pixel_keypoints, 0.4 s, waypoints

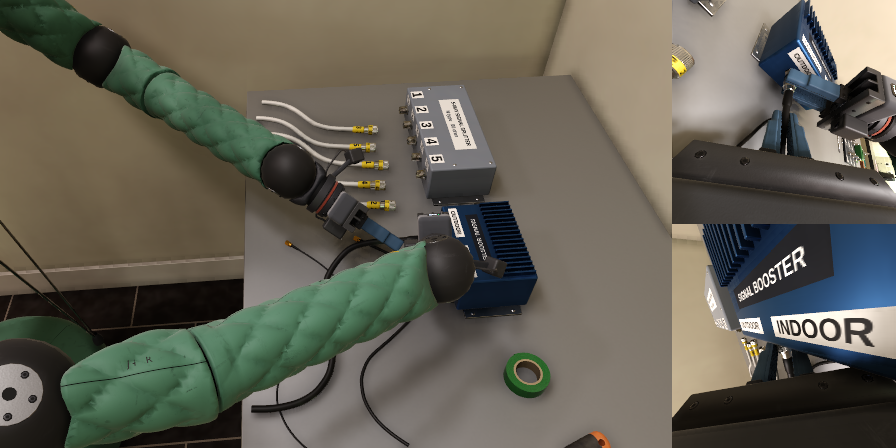R 157 25 974, 10 -16 98, 6 99 16, 19. L 95 30 974, 83 55 11, 7 10 -99, 9. Camera 1637, 0 -67 -75

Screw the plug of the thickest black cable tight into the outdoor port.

R596553504592496497592543505 L496466501558526504555523499
